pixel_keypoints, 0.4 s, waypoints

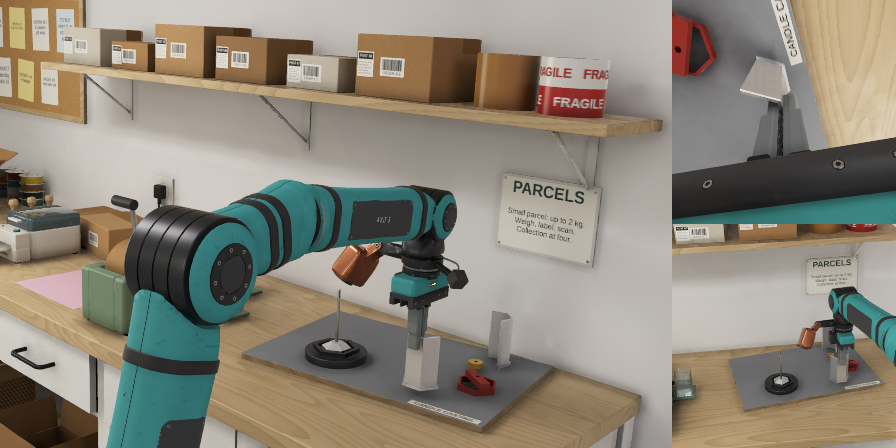R 136 199 1443, -6 97 22, -63 14 -76, 2. Camera 1471, 5 -98 -22

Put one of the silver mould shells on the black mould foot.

R522522556519617554517620555
